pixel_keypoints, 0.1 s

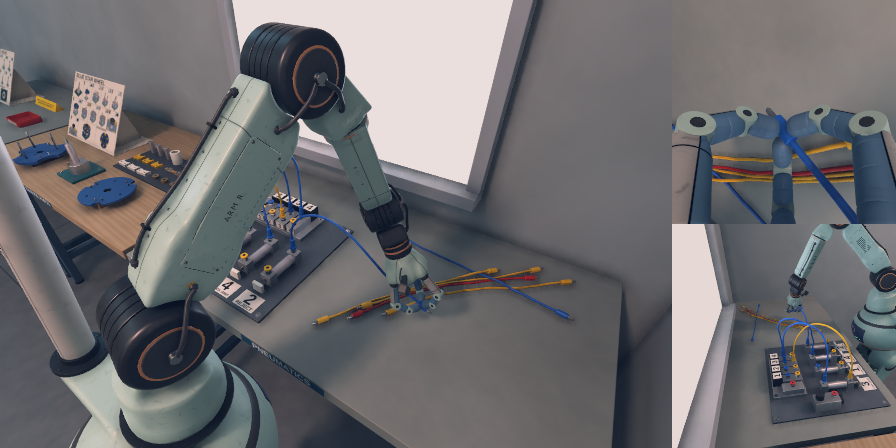R 194 186 797, 41 85 33, -68 4 73, 10, tips 0 -13 130, 12 5 131, -13 6 132. Base. Camera 693, -1 -80 -60

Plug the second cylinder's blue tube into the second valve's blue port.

R550527501575592506569591498t500501500i492500496m508499496 B500500500
